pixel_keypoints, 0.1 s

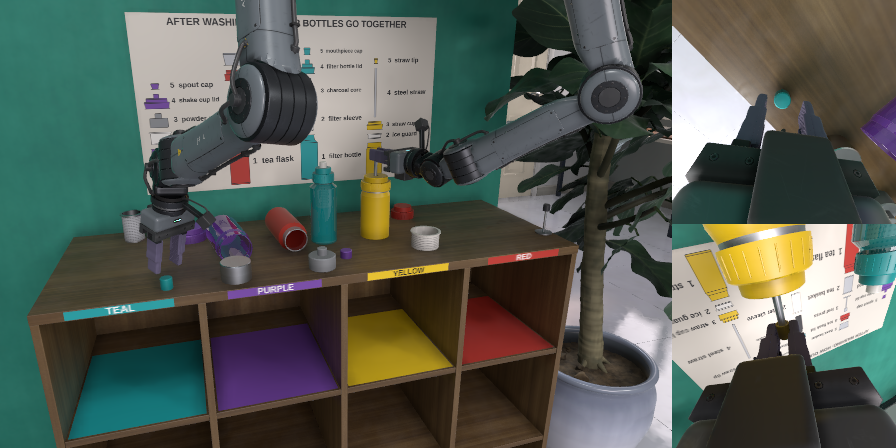R 105 -177 1266, -61 -25 75, -79 20 -58, 15. L -348 76 1018, -21 87 44, 55 -27 79, 42. Base. Camera 1354, 0 -95 -32

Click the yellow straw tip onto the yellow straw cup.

R574411502543400499537401506 L333477500 B500500500
